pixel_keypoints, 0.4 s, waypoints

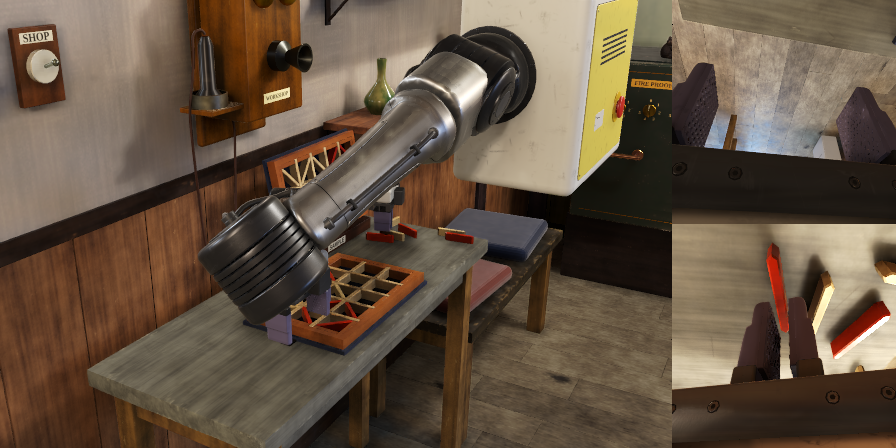R 114 1 1775, 1 94 35, 27 -34 90, 11. L -56 146 1122, 1 93 36, 52 -31 80, 94. Camera 668, -1 -94 -35

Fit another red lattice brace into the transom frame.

R543434502541509499544501505 L460532500
